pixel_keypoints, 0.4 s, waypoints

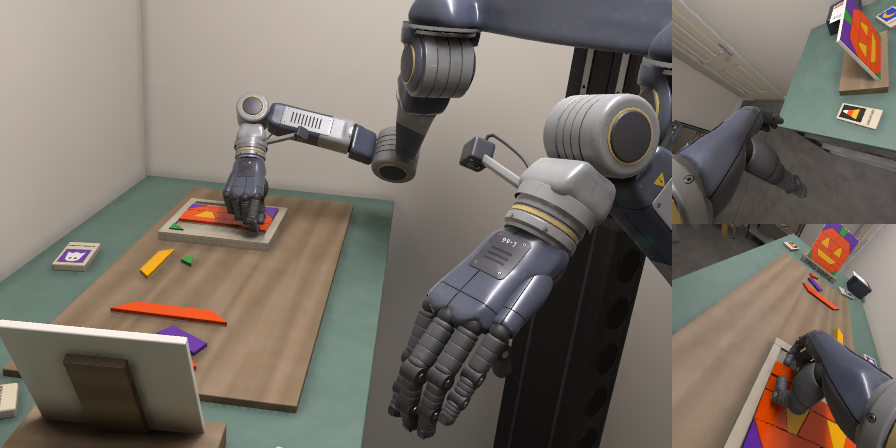R -152 12 1337, 5 94 34, -11 35 -93, 9, tips 18 30 107, 18 63 108, 7 45 63, -10 43 56, -22 42 50. L 100 134 575, -7 93 35, 80 -16 58, 96, tips 15 12 123, 21 -106 124, 4 -106 125, -13 -107 122, -28 -104 102. Base. Camera 517, 7 -94 -35

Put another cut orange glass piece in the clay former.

R416417499423503497420510501t501500500i500499500m500500500r500500500l500500500 L638541500663709500567770500 B500500500
